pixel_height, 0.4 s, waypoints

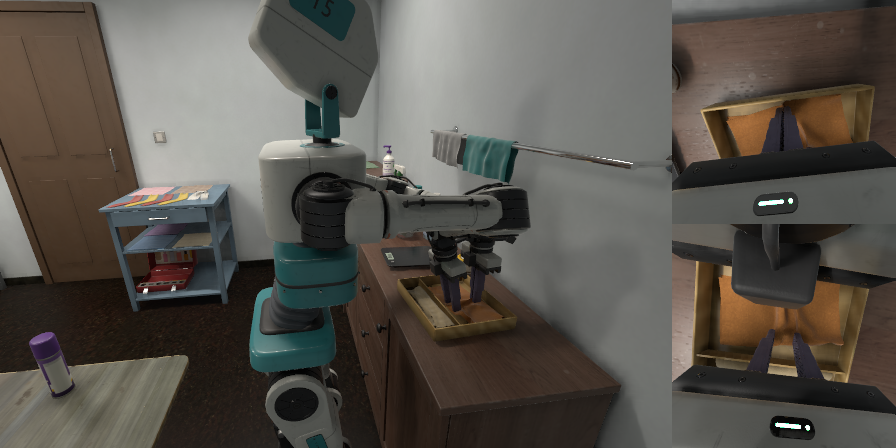R 342 564 820, 24 97 4, 20 0 -98, 34. L 426 568 853, 4 100 1, 20 0 -98, 3. Base. Camera 588, -1 35 94, 100 2 0

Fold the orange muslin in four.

R452303019500500500490 L474297017500500501497
